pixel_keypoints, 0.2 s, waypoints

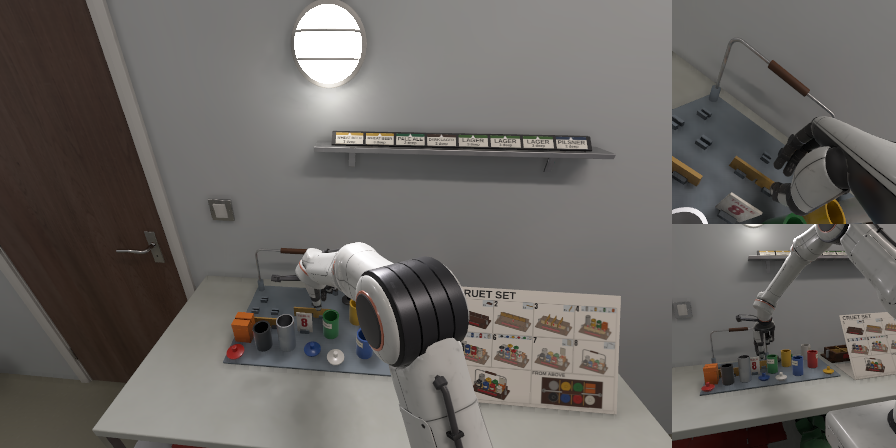R -56 256 963, 1 85 53, 8 -53 85, 20, tips 21 46 177, 33 87 178, 9 87 178, -14 58 94, -30 56 84. Base. Camera 785, 0 -87 -49

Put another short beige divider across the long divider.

R481573502482618507483609498t500500499i500499500m500500500r500500499l500500500 B501499500
